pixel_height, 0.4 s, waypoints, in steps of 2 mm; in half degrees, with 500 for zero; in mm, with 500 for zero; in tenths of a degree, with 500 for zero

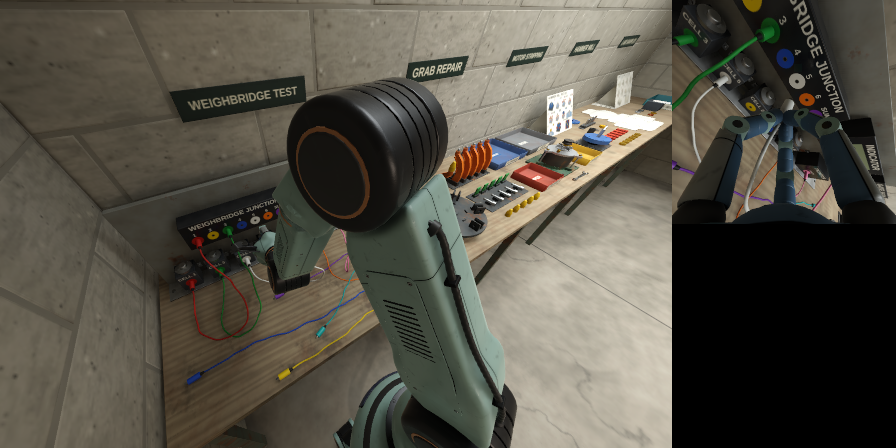R -217 500 466, -47 41 79, 64 -45 62, 2, tips 0 -10 147, 6 3 145, -8 7 147. Base. Camera 1567, 0 69 72, 100 0 0

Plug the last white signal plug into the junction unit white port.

R261233529500498500498t500503498i498498499m504495497 B500500500
